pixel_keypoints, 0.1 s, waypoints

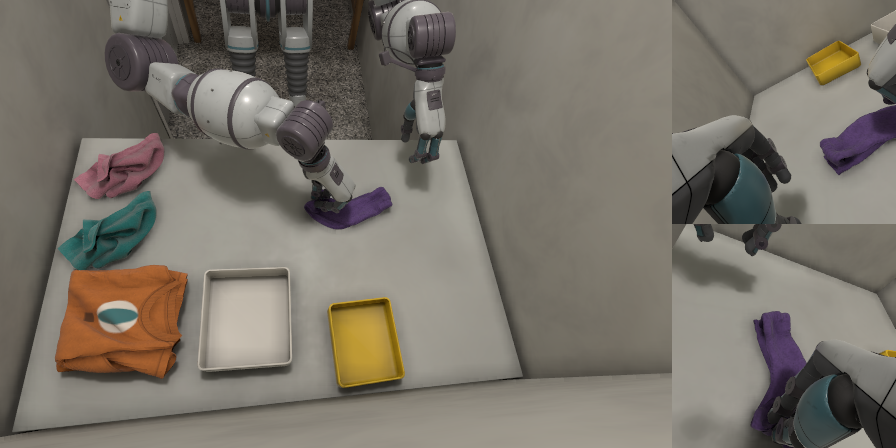R -39 -67 889, -39 28 88, 83 52 20, 0, tips 20 48 154, 34 62 155, 6 63 154. L 190 -196 904, -13 41 90, -35 -87 35, 42, tips 21 -27 153, 30 -89 155, 6 -89 155. Base. Camera 822, 13 -41 -90

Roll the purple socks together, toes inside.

R513437502482454493491464499t505531487i495480491m501493496 L591334500568368501579400498t500500500m500500499 B500500500
